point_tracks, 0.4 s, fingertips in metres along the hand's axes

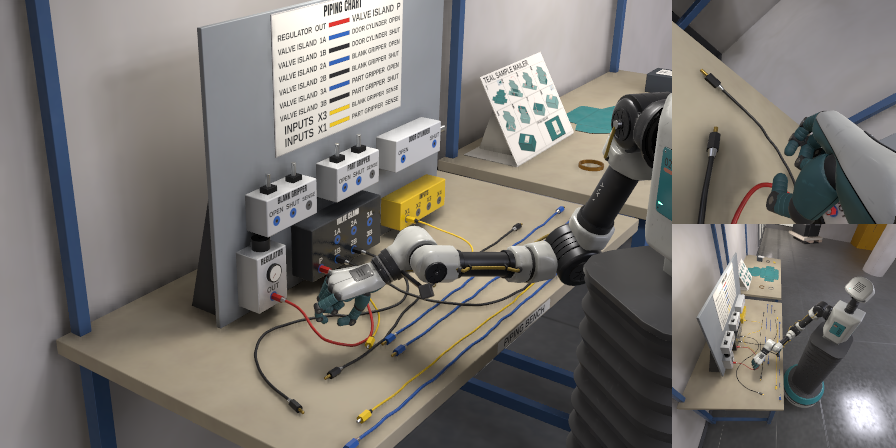R -12 193 1778, -45 79 41, -80 -16 -58, 12, tips 18 28 107, 17 67 108, 6 43 74, -10 40 66, -21 39 59. Base. Camera 963, -1 -92 -40
0: (357.8, 275.6, 1.729)
1: (335.5, 324.3, 1.788)
2: (322.1, 322.6, 1.769)
3 thumb: (0.018, 0.028, 0.107)
4 index: (0.017, 0.067, 0.108)
5 middle: (0.006, 0.043, 0.074)
6 ring: (-0.010, 0.040, 0.066)
7 little: (-0.021, 0.039, 0.059)
base: (0.000, 0.000, 0.000)

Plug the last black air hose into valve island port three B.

0: (355.0, 279.0, 1.725)
1: (339.6, 332.9, 1.774)
2: (324.2, 329.2, 1.765)
3 thumb: (0.017, 0.028, 0.107)
4 index: (0.017, 0.066, 0.108)
